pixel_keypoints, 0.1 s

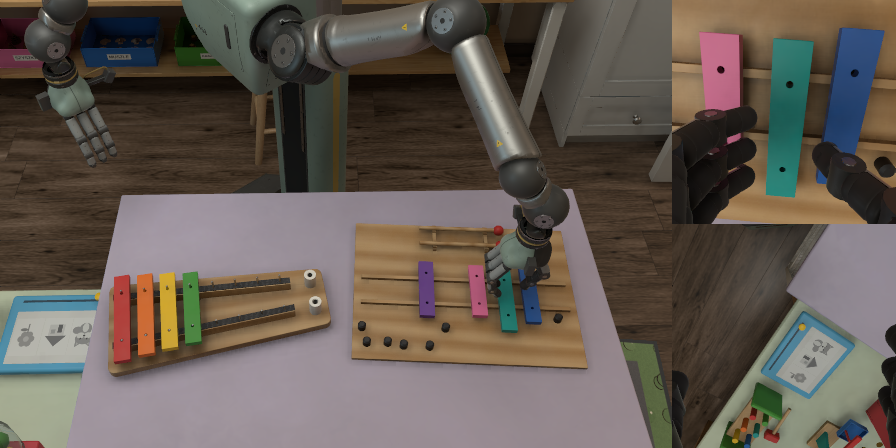R -514 -183 1421, -1 62 79, 63 61 -48, 126, tips 0 -75 145, 23 74 147, 0 74 147, -23 74 147. L 342 113 1358, -5 62 78, 100 7 1, 37, tips 0 28 145, 23 -26 147, 0 -26 146, -23 -27 147. Base. Camera 1210, 1 -62 -79

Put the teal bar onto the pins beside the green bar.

R232298500 L686539510683593510657590510t500498500i500502500m500501500r500502500 B500500500
